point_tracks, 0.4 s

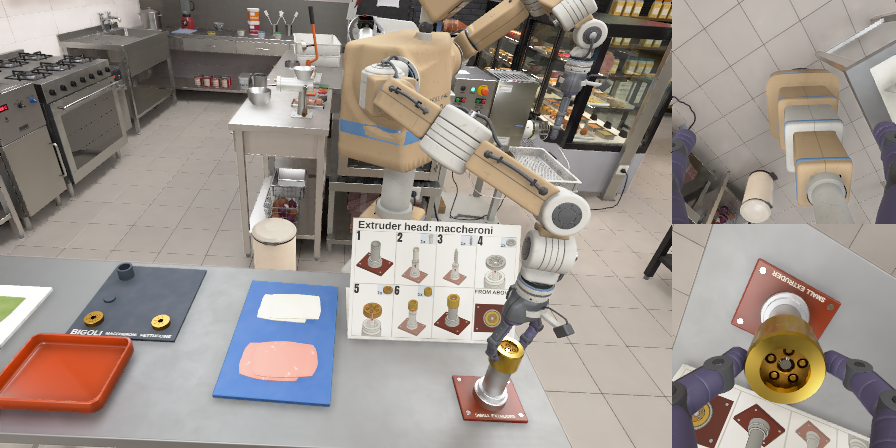R 338 246 790, -5 85 52, -91 18 -37, 52, tips 0 -34 146, 0 35 147. L 611 -270 1120, -6 85 53, -49 44 -75, 126, tips 0 75 146, 0 -74 147. Base. Camera 766, 6 -85 -53
0: (526.1, 302.8, 0.727)
1: (521.6, 343.4, 0.803)
2: (493.9, 354.3, 0.776)
3: (0.000, -0.034, 0.146)
4: (0.000, 0.035, 0.147)
10: (571.3, 81.0, 1.056)
11: (553.3, 132.9, 1.065)
12: (557.4, 119.2, 1.175)
13: (0.000, 0.075, 0.146)
14: (0.000, -0.074, 0.147)
base: (0.000, 0.000, 0.000)

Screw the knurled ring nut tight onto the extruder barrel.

0: (525.8, 303.1, 0.728)
1: (522.4, 354.5, 0.780)
2: (493.3, 343.6, 0.800)
3: (0.000, 0.000, 0.133)
4: (0.000, -0.014, 0.124)
10: (571.2, 81.0, 1.056)
11: (553.2, 132.8, 1.065)
12: (557.3, 119.1, 1.175)
